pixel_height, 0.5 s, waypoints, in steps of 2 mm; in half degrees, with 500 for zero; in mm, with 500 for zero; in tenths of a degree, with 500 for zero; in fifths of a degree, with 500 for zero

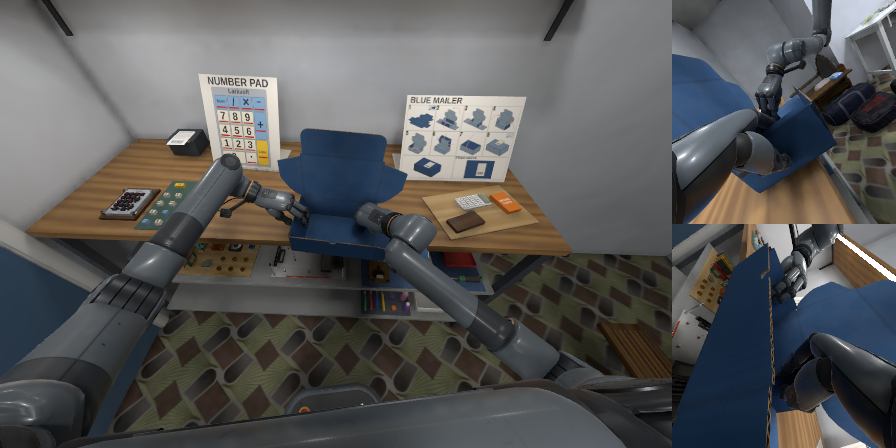R 93 529 457, 6 83 56, -82 -28 51, 0, tips 11 39 121, 24 51 124, 6 52 126, -14 43 56. L -132 527 455, 35 94 -3, -93 35 8, 21, tips 17 -46 123, 27 -85 125, 6 -84 126, -13 -41 55. Base. Head -6 49. Camera 1433, 0 76 65, 100 0 0

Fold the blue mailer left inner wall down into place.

R364226445497499500500t508524489i499484492m500483490r500500500 L294220458500501500484t501493498i500501500m500510498r500498502 E499500
